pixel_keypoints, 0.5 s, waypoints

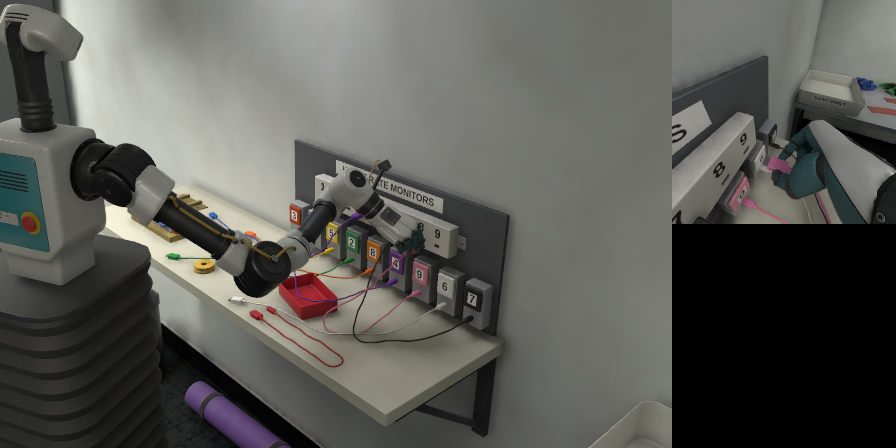R 188 55 1740, 38 65 66, 70 26 -66, 6, tips 16 32 124, 16 60 125, 7 45 63, -10 43 56, -22 42 51. Base. Camera 1829, 1 -91 -41

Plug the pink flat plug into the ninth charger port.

R565491502579536501584540504t502513497i502487495m500500499r500501499l500500500 B500500500
